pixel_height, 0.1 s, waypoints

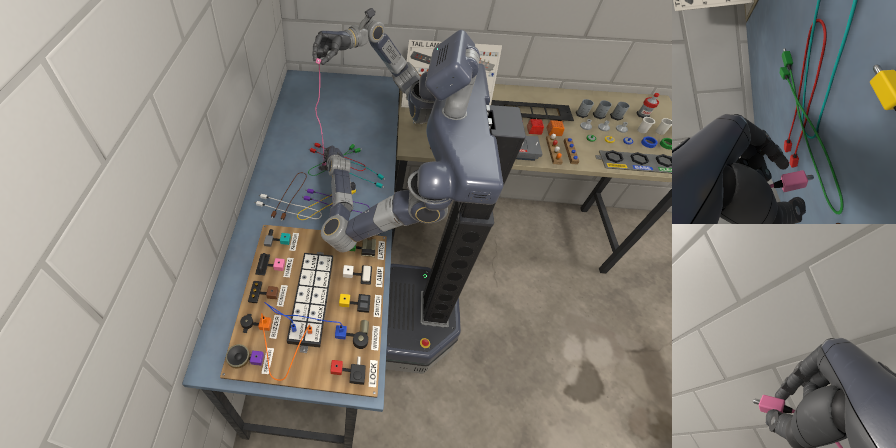R -52 728 1216, -34 29 -89, -91 -35 24, 2, tips 16 35 124, 16 59 126, 7 45 62, -10 43 56, -22 42 51. L -47 1219 1258, -62 67 40, -54 0 -84, 19, tips 15 -23 124, 15 -71 125, 7 -44 74, -10 -40 66, -21 -39 60. Base. Camera 1289, 0 79 61, 100 0 0

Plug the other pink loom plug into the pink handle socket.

R318058561500501500498t500508498i501492498m500500500r500499501l501499501 L324163071500500500499t500500500i500500500m500500500r500500500l500500500 B500500500
